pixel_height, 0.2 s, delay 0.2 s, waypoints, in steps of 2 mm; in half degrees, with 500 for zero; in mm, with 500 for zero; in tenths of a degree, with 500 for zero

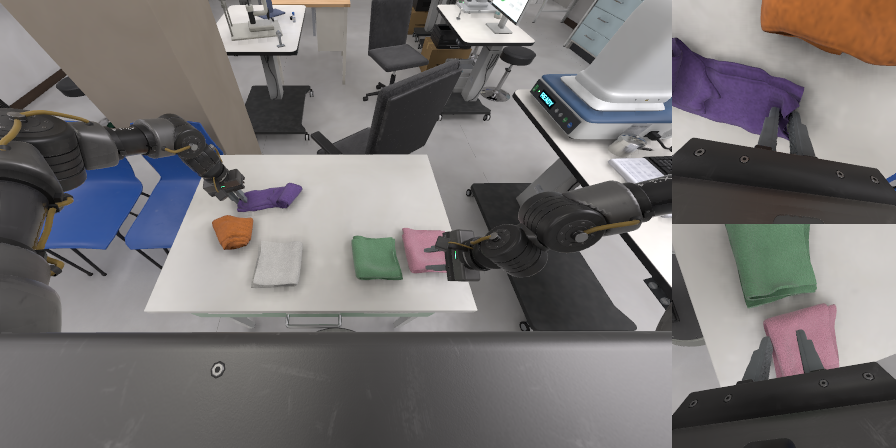R 251 550 239, -31 90 31, 0 -33 94, 34. L -333 618 491, 16 98 8, -97 17 -18, 15. Base. Camera 1433, 0 85 53, 100 0 0

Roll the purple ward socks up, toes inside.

R430258441500499500500 L242199407501500494490 B500500500
